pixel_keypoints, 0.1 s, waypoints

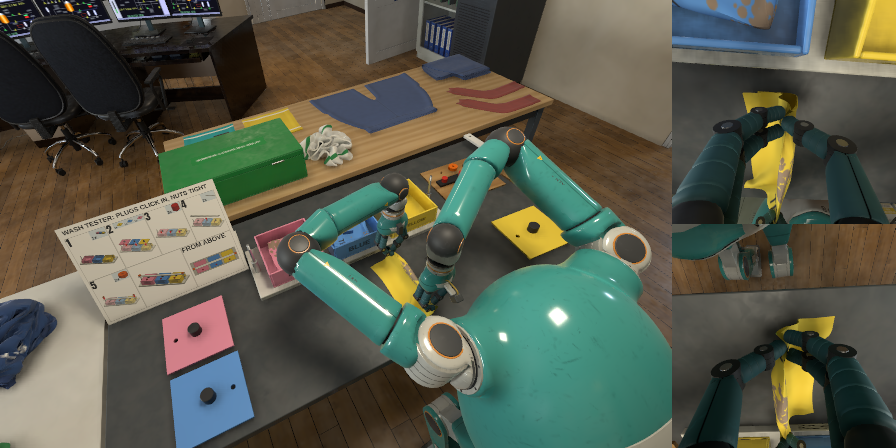R 247 200 873, 8 71 70, -90 36 -25, 0, tips 0 -6 143, 12 8 145, -12 8 145. L 165 74 1009, 9 70 71, 90 -36 25, 0, tips 0 6 143, 12 -7 145, -12 -6 145. Base. Camera 850, -9 -70 -71

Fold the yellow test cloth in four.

R604572503602612502595617502t500505498i500495498m500496499 L559494502560533502554537502t500495498i500505498m500504498 B500500500
